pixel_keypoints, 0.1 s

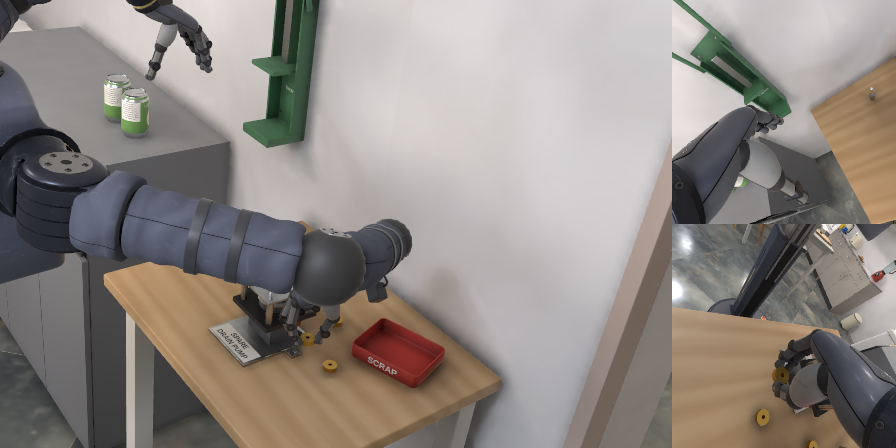R -45 188 1392, -12 84 53, -99 -11 -6, 17, tips 14 32 124, 24 63 125, 6 64 125, -10 43 56, -22 41 51. L -287 -283 1533, -12 86 50, -76 24 -61, 96, tips 15 12 123, 21 -106 124, 4 -106 125, -13 -107 122, -28 -104 102. Camera 958, 12 -86 -50

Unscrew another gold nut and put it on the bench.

R477614515476699513463695516t502518494i499492497m500490496r500500500l500500500 L346173500
